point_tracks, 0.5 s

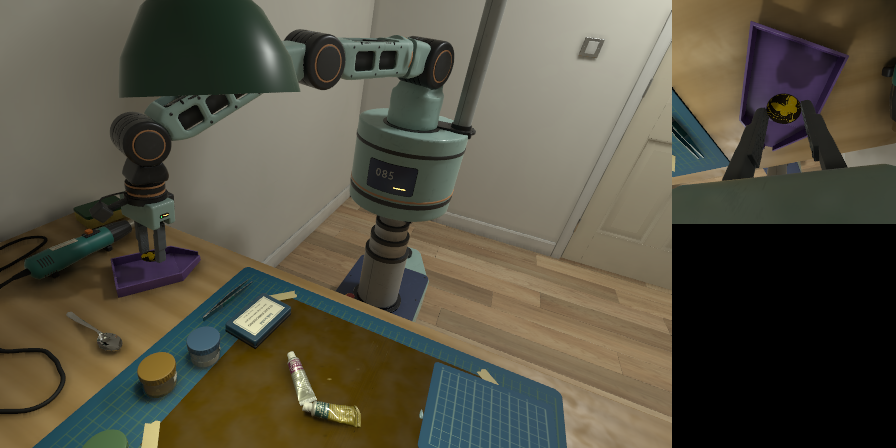R -353 63 708, -14 88 45, -86 -34 39, 37. Camera 487, 10 -85 -51
0: (146.0, 199.2, 0.654)
1: (161.6, 261.5, 0.697)
2: (141.9, 250.4, 0.719)

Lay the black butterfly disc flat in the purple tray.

0: (147.7, 208.5, 0.665)
1: (162.4, 268.4, 0.710)
2: (145.1, 258.5, 0.730)
